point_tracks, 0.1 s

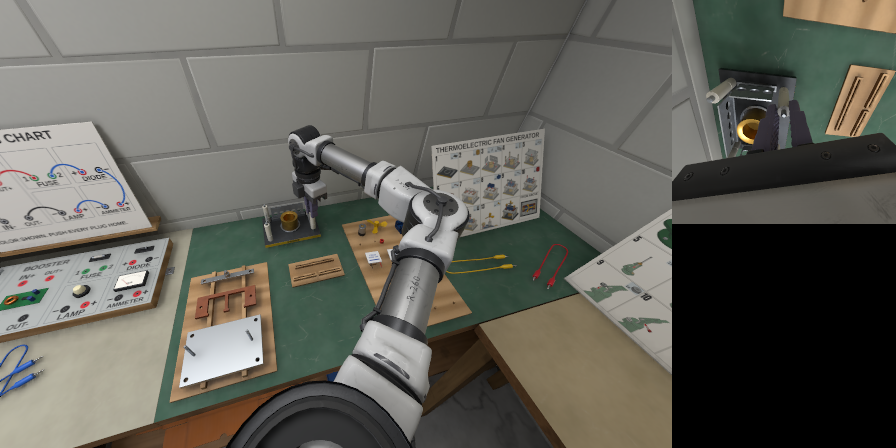R -74 -39 756, 0 72 69, 58 56 -59, 15. Base. Camera 588, 0 -72 -69
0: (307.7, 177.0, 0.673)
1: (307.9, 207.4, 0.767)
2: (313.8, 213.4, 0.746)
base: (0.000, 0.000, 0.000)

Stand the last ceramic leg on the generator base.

0: (307.8, 178.9, 0.677)
1: (308.6, 209.5, 0.769)
2: (313.3, 214.2, 0.752)
